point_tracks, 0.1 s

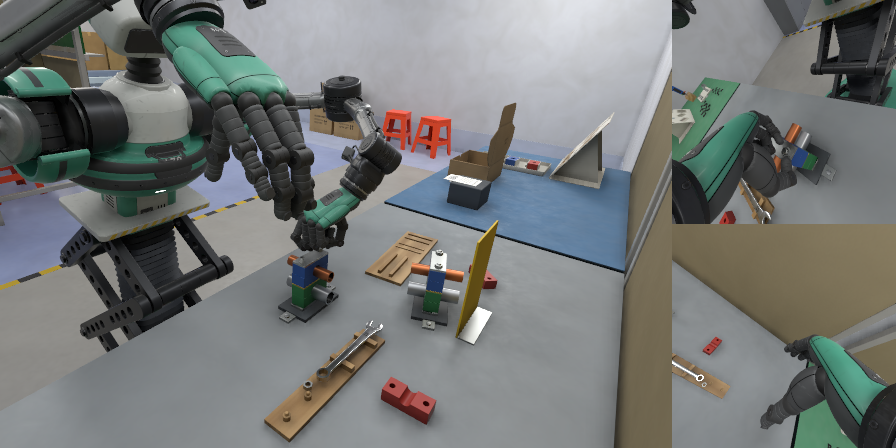R -76 -38 367, -6 91 41, 82 28 -51, 96, tips 15 -12 123, 21 106 124, 4 106 125, -13 107 122, -28 104 102. L -32 54 772, -5 90 42, 93 -11 35, 11, tips 17 -29 106, 17 -66 108, 6 -43 72, -10 -40 62, -22 -39 56. Base. Camera 483, 6 -91 -42
0: (249.6, 41.2, 0.317)
1: (213.1, 169.4, 0.396)
2: (301.9, 198.0, 0.337)
3: (0.015, -0.012, 0.123)
4: (0.021, 0.106, 0.124)
5: (0.004, 0.106, 0.125)
6: (-0.013, 0.107, 0.122)
7: (-0.028, 0.104, 0.102)
10: (320.8, 193.5, 0.721)
11: (326.2, 249.5, 0.778)
12: (311.2, 251.7, 0.767)
13: (0.017, -0.029, 0.106)
14: (0.017, -0.066, 0.108)
15: (0.006, -0.043, 0.072)
16: (-0.010, -0.040, 0.062)
17: (-0.022, -0.039, 0.056)
base: (0.000, 0.000, 0.000)

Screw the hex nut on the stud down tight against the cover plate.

0: (249.5, 40.7, 0.317)
1: (213.0, 169.0, 0.396)
2: (301.7, 197.4, 0.337)
10: (321.9, 192.9, 0.723)
11: (324.6, 247.6, 0.784)
12: (313.7, 252.7, 0.762)
13: (0.018, -0.028, 0.106)
14: (0.017, -0.066, 0.107)
15: (0.006, -0.044, 0.074)
16: (-0.010, -0.040, 0.064)
17: (-0.021, -0.038, 0.059)
